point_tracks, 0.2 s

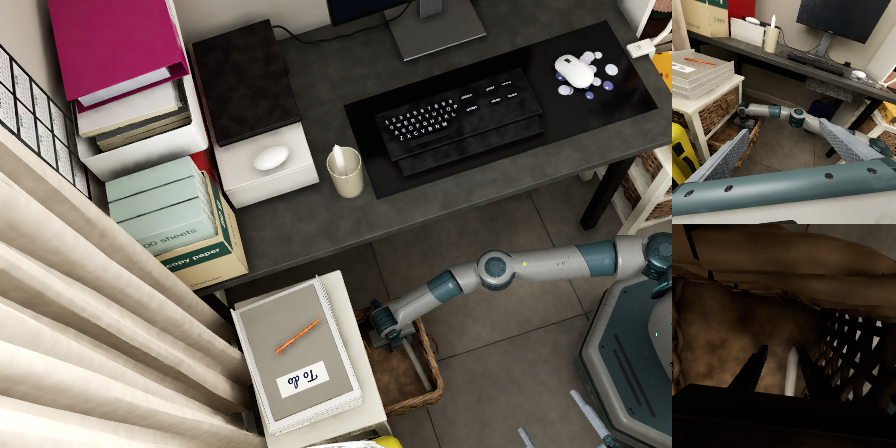R 203 378 2119, 25 40 88, 91 -40 -8, 59. L 459 410 1437, -28 -60 75, 73 -64 -24, 128. Camera 2130, -13 -38 -91
0: (392.6, 333.1, 2.013)
1: (387.7, 347.5, 2.122)
2: (410.7, 337.8, 2.116)
10: (580.5, 463.1, 1.347)
11: (577.4, 394.3, 1.419)
12: (521.8, 434.0, 1.455)

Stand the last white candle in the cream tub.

0: (392.1, 336.4, 2.012)
1: (387.6, 352.9, 2.116)
2: (408.1, 341.5, 2.117)
10: (580.6, 463.1, 1.347)
11: (577.5, 394.4, 1.419)
12: (521.9, 434.0, 1.454)
